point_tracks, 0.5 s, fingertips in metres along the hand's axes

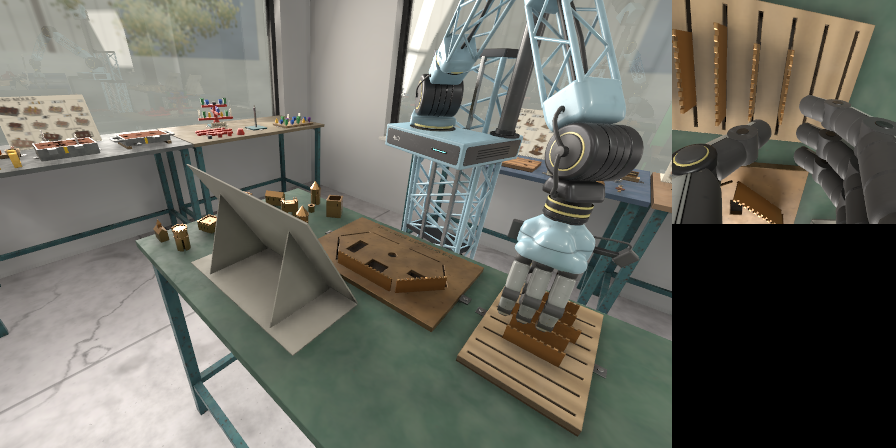R 347 149 550, -7 91 42, -59 30 -75, 25, tips 0 -25 176, 30 23 178, 0 23 179, -30 23 178. Base. Camera 483, 3 -88 -47
0: (549.7, 247.1, 0.500)
1: (527.1, 298.6, 0.567)
2: (524.0, 311.0, 0.533)
3 thumb: (0.000, -0.025, 0.176)
4 index: (0.030, 0.023, 0.178)
5 middle: (0.000, 0.023, 0.179)
6 ring: (-0.030, 0.023, 0.178)
base: (0.000, 0.000, 0.000)

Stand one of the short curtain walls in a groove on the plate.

0: (567.1, 266.5, 0.490)
1: (542.9, 316.9, 0.557)
2: (537.6, 329.3, 0.525)
4 index: (0.030, 0.024, 0.178)
5 middle: (0.000, 0.022, 0.178)
